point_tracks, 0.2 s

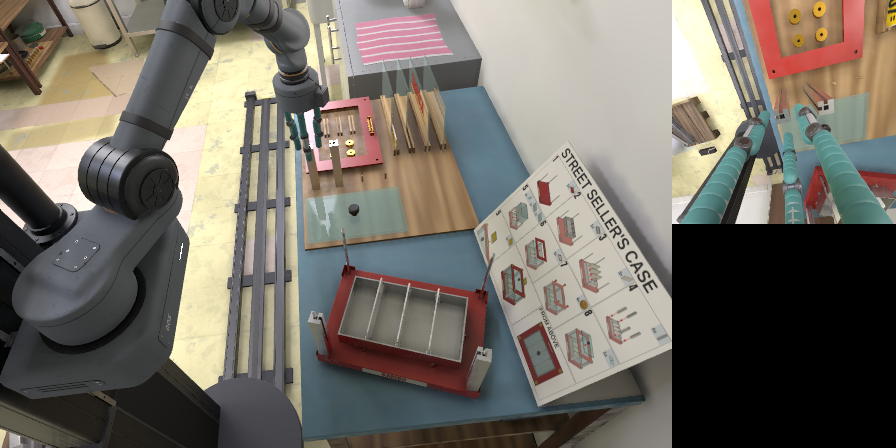R -70 -192 1083, 10 63 77, 82 -49 30, 45. Base. Camera 875, -10 -62 -77
0: (299.7, 106.4, 0.991)
1: (296.3, 152.2, 1.074)
2: (318.0, 141.0, 1.093)
base: (0.000, 0.000, 0.000)

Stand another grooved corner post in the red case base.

0: (300.8, 112.6, 1.004)
1: (297.5, 157.3, 1.087)
2: (318.9, 146.0, 1.106)
